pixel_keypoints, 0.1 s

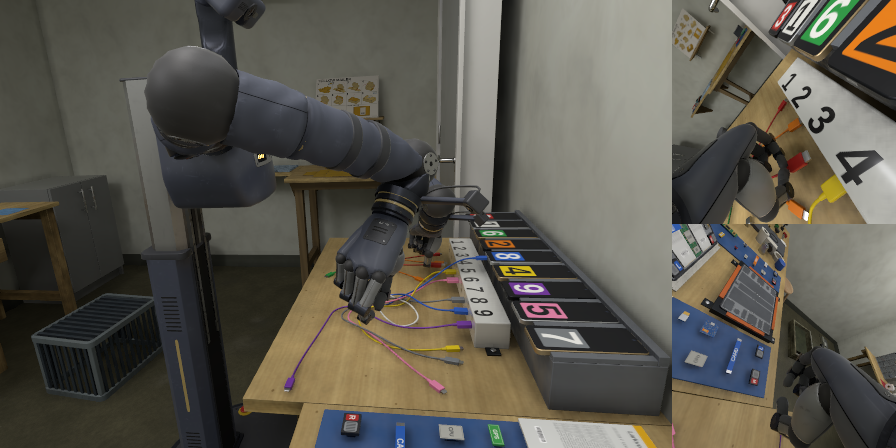R 49 127 583, -12 93 36, -48 26 -84, 6, tips 17 32 106, 18 62 108, 6 44 74, -10 40 66, -21 39 59. L 227 108 1074, -14 94 30, -16 28 -95, 0, tips 17 -39 106, 20 -52 108, 7 -45 64, -11 -42 57, -22 -42 52. Base. Camera 432, -5 -96 -28

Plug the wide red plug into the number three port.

R550516504540627506531642500t500499500i500500500m500500499r500500500l500500500 L598494502588564499588558506t502487492i502513491m500500500r500500500l500500500 B500500500
